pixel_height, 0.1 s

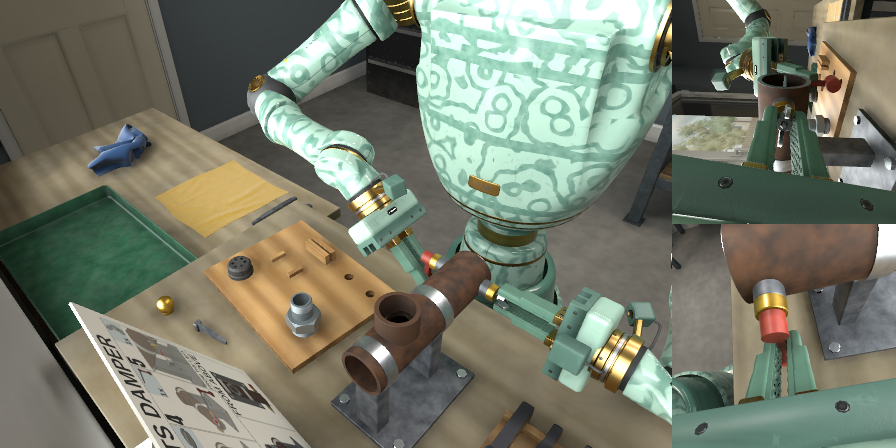R 104 515 527, 54 66 -52, -70 0 -72, 7. L 196 479 438, -71 0 70, -13 98 -13, 14. Base. Camera 609, -3 62 79, 100 5 0

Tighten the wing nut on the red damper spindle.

R425275092500500500493 L505299129464500536487 B500500500
